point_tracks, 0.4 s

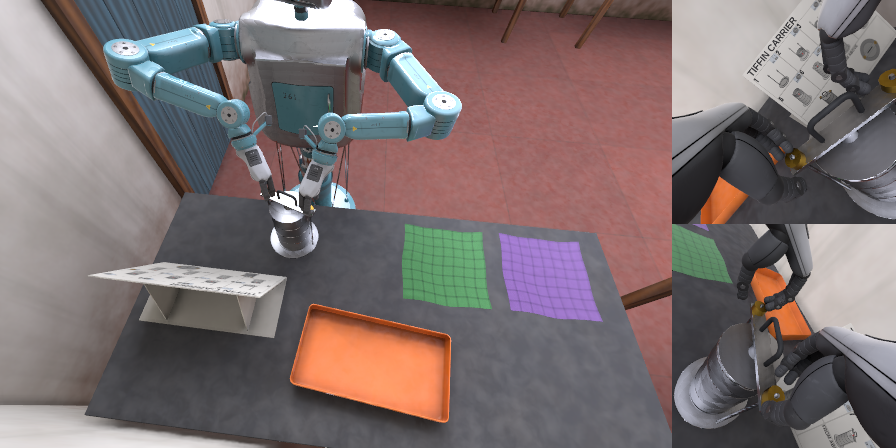R -204 -105 905, -1 51 86, 43 78 -46, 34, tips 15 23 124, 21 71 125, 4 72 126. L -69 -60 878, -2 52 86, 39 -78 48, 34, tips 15 -23 124, 21 -71 125, 4 -72 125. Base. Camera 965, 2 -51 -86
0: (257.4, 159.2, 0.802)
1: (262.8, 180.8, 0.917)
2: (268.7, 194.0, 0.892)
3: (0.015, 0.023, 0.124)
4: (0.021, 0.071, 0.125)
5: (0.004, 0.072, 0.126)
10: (308.3, 174.6, 0.775)
11: (314.8, 194.9, 0.891)
12: (306.7, 209.0, 0.865)
13: (0.015, -0.023, 0.124)
14: (0.021, -0.071, 0.125)
15: (0.004, -0.072, 0.125)
base: (0.000, 0.000, 0.000)

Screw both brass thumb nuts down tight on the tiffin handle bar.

10: (305.0, 177.6, 0.770)
11: (312.2, 197.4, 0.886)
12: (304.0, 211.8, 0.861)
13: (0.014, -0.023, 0.124)
14: (0.021, -0.072, 0.126)
15: (0.004, -0.071, 0.125)
